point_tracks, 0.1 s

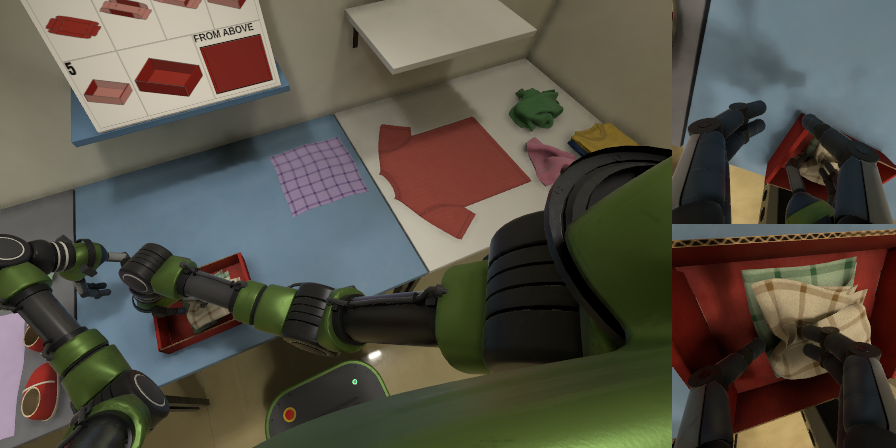R -370 206 811, 23 40 88, 89 -45 -3, 40, tips 0 -29 145, 12 28 146, -12 28 146. L -534 134 770, 0 51 86, 69 -63 37, 40, tips 0 29 146, 12 -27 147, -12 -28 147. Base. Camera 842, 0 -50 -86
0: (154.3, 294.7, 0.705)
1: (178.6, 309.7, 0.812)
2: (199.5, 299.2, 0.810)
3: (0.000, -0.029, 0.145)
4: (0.012, 0.028, 0.146)
5: (-0.012, 0.028, 0.146)
10: (78.8, 258.2, 0.667)
11: (124.7, 270.2, 0.781)
12: (101.3, 287.4, 0.759)
13: (0.000, 0.029, 0.146)
14: (0.012, -0.027, 0.147)
15: (-0.012, -0.028, 0.147)
base: (0.000, 0.000, 0.000)

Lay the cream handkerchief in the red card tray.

0: (153.0, 295.1, 0.703)
1: (177.6, 310.1, 0.810)
2: (198.6, 299.5, 0.808)
5: (-0.012, 0.029, 0.146)
10: (78.8, 258.2, 0.667)
11: (124.9, 270.1, 0.781)
12: (101.1, 287.5, 0.759)
13: (0.000, 0.030, 0.146)
14: (0.012, -0.028, 0.146)
15: (-0.012, -0.028, 0.146)
